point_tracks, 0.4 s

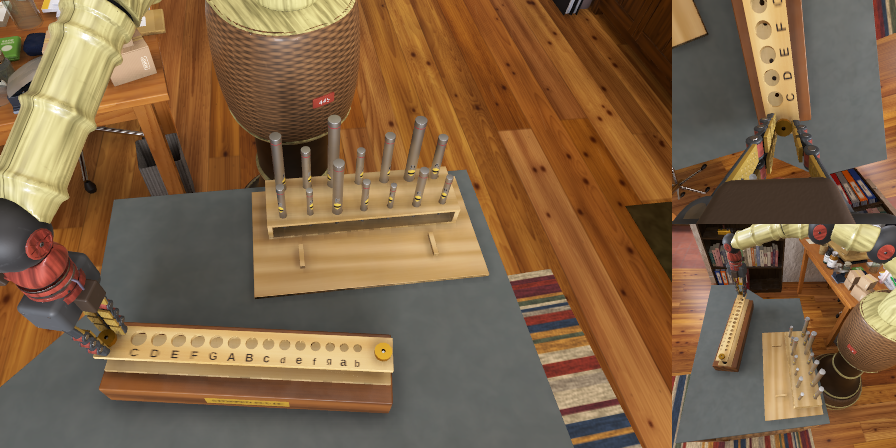R -361 174 746, -2 59 81, -14 80 -58, 25. Camera 860, 2 -59 -81
0: (70.2, 299.7, 0.649)
1: (109.2, 321.6, 0.759)
2: (97.1, 348.5, 0.733)

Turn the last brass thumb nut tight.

0: (69.3, 299.4, 0.649)
1: (109.0, 331.6, 0.749)
2: (95.9, 337.5, 0.743)
